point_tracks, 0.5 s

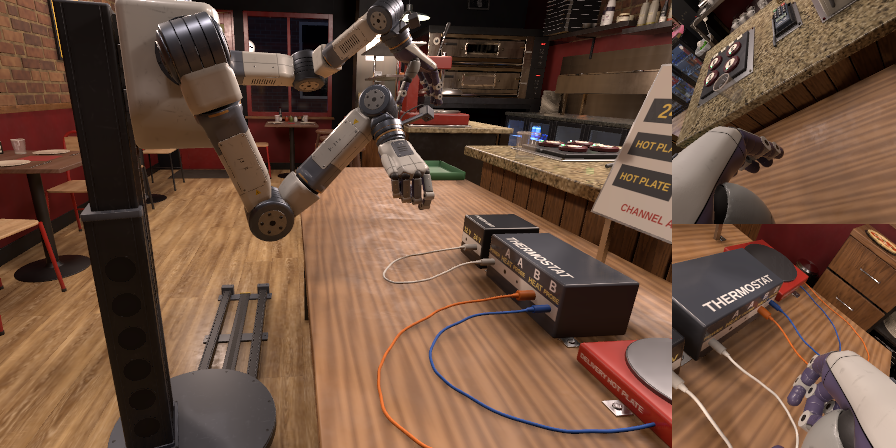R 158 -32 798, 12 93 36, 32 31 -90, 23, tips 16 21 106, 17 73 107, 6 44 74, -10 40 66, -22 39 59. L 216 -320 1029, -2 95 32, -93 10 -35, 96, tips 15 12 123, 21 -106 124, 4 -106 125, -13 -107 122, -28 -104 102. Base. Camera 347, 2 -95 -32
0: (410.7, 147.7, 0.756)
1: (408.5, 204.3, 0.818)
2: (419.0, 210.0, 0.779)
3: (0.016, 0.021, 0.106)
4: (0.017, 0.073, 0.107)
5: (0.006, 0.044, 0.074)
6: (-0.010, 0.040, 0.066)
7: (-0.022, 0.039, 0.059)
10: (422.5, 48.9, 0.991)
11: (398.8, 99.1, 1.009)
12: (437.2, 99.6, 1.050)
13: (0.015, 0.012, 0.123)
14: (0.021, -0.106, 0.124)
15: (0.004, -0.106, 0.125)
16: (-0.013, -0.107, 0.122)
17: (-0.028, -0.104, 0.102)
base: (0.000, 0.000, 0.000)

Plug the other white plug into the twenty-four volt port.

done
